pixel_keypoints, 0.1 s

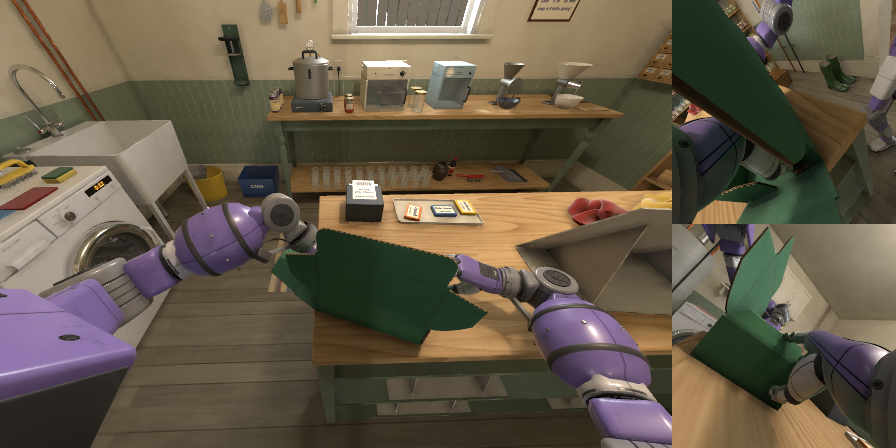R 221 140 528, -70 34 63, -65 -67 -36, 39, tips 21 32 125, 43 128 109, 6 43 75, -14 69 121. L -12 152 524, 0 74 67, -95 -21 23, 0, tips 13 -37 124, 17 -48 124, 6 -45 63, -10 -43 56. Base. Head 20 42. Camera 1379, 0 -74 -67

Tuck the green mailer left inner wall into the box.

R648571505597596502586577507t500500500i498500500m500500500r504498502 L493549514488594513499600510t503479492i504518492m500500500r500500500 E500500
